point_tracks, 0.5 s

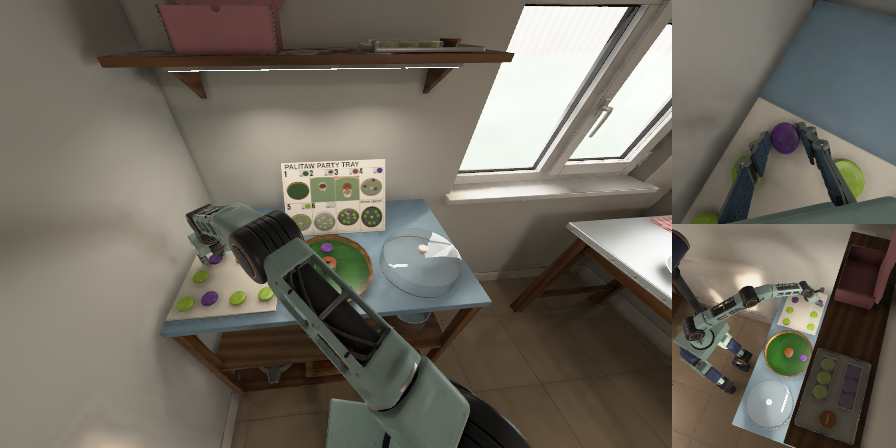R -452 118 831, -35 47 81, 66 -49 57, 48. Camera 672, 0 -75 -66
0: (209.7, 242.1, 0.734)
1: (203.9, 260.3, 0.812)
2: (221.7, 249.9, 0.850)

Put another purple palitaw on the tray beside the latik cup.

0: (209.3, 236.0, 0.708)
1: (204.0, 255.0, 0.788)
2: (221.6, 245.1, 0.824)
